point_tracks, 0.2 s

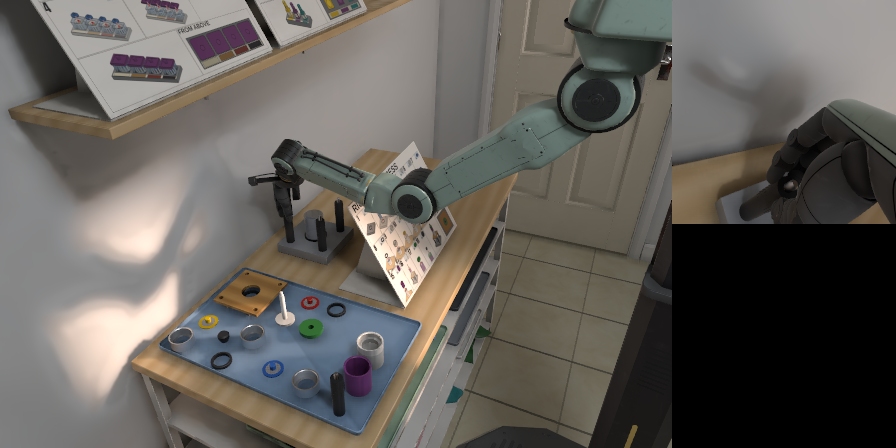R -144 -30 1471, 6 84 53, -19 -51 84, 13, tips 12 39 147, 32 67 148, 8 75 150, -13 51 68. Base. Camera 877, -6 -84 -53
0: (280.3, 175.3, 1.407)
1: (285.7, 215.3, 1.458)
2: (284.4, 209.7, 1.485)
3: (0.012, 0.039, 0.147)
4: (0.032, 0.067, 0.148)
5: (0.008, 0.075, 0.150)
6: (-0.013, 0.051, 0.068)
base: (0.000, 0.000, 0.000)

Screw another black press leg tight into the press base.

0: (280.9, 174.6, 1.407)
1: (286.1, 213.6, 1.463)
2: (285.4, 210.2, 1.479)
3: (0.018, 0.049, 0.145)
4: (0.031, 0.064, 0.147)
5: (0.008, 0.068, 0.148)
